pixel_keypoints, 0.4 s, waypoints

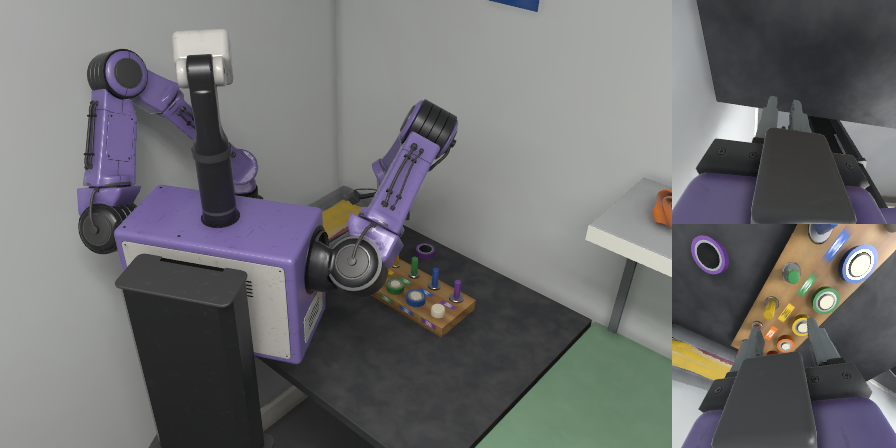R 135 49 1751, 4 82 58, 3 58 -82, 63. L -210 44 1677, 2 82 57, 71 39 -58, 20. Base. Camera 1159, -2 -82 -57

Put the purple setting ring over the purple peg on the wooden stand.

R573452528567496527585519532 L408463500
